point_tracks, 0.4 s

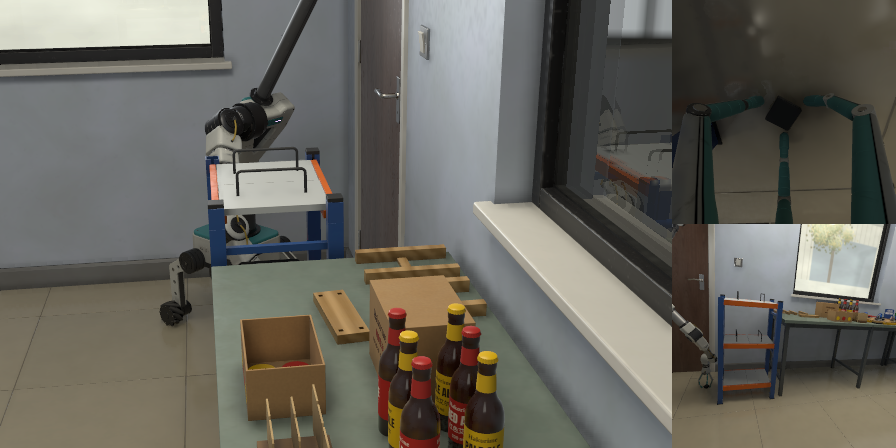R -124 565 3145, 1 94 34, 41 -32 86, 65, tips 0 -39 199, 34 20 200, -34 20 199. Base. Camera 1620, -1 -94 -34
0: (298.6, 354.5, 3.104)
1: (294.0, 390.9, 3.108)
2: (304.8, 379.4, 3.181)
3: (0.000, -0.039, 0.199)
4: (0.034, 0.020, 0.200)
5: (-0.034, 0.020, 0.199)
base: (0.000, 0.000, 0.000)

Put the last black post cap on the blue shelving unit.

0: (298.7, 354.4, 3.104)
1: (294.7, 390.2, 3.112)
2: (304.2, 380.1, 3.176)
3: (0.000, -0.034, 0.199)
4: (0.029, 0.016, 0.200)
5: (-0.030, 0.017, 0.199)
